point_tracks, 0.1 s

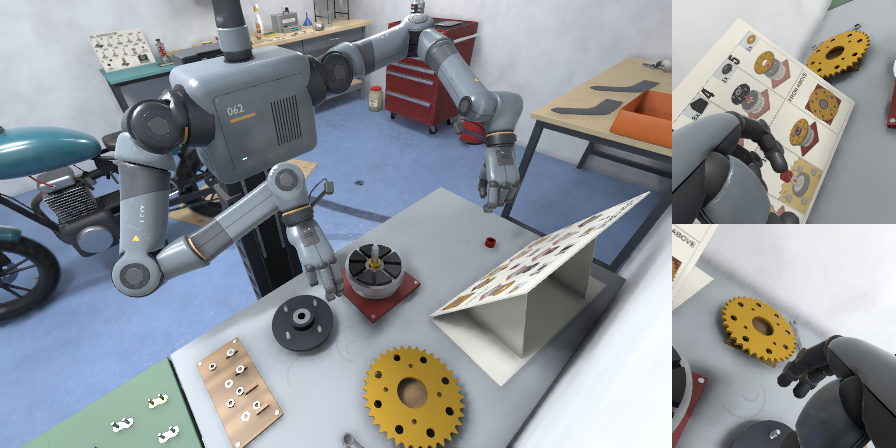R -24 117 673, 8 77 63, 42 55 -72, 75, tips 17 1 124, 28 92 125, 6 92 125, -13 40 67. L 367 -50 763, 5 75 66, 3 -66 75, 21, tips 17 -20 108, 26 -72 109, 6 -44 75, -13 -40 66. Base. Camera 668, -6 -75 -66
0: (317.5, 235.7, 0.598)
1: (315.8, 262.9, 0.708)
2: (333.1, 292.5, 0.639)
3: (0.017, 0.001, 0.124)
4: (0.028, 0.092, 0.125)
5: (0.006, 0.092, 0.125)
6: (-0.013, 0.040, 0.067)
10: (499.4, 159.3, 0.684)
11: (482.2, 197.7, 0.778)
12: (487.7, 207.9, 0.747)
13: (0.017, -0.020, 0.108)
14: (0.026, -0.072, 0.109)
15: (0.006, -0.044, 0.075)
16: (-0.013, -0.040, 0.066)
base: (0.000, 0.000, 0.000)

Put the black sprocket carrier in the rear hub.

0: (300.5, 252.6, 0.603)
1: (303.8, 276.4, 0.713)
2: (313.1, 308.7, 0.644)
3: (0.017, 0.003, 0.124)
4: (0.028, 0.091, 0.125)
6: (-0.013, 0.040, 0.066)
10: (499.4, 159.2, 0.684)
11: (482.2, 197.6, 0.778)
12: (487.8, 207.8, 0.747)
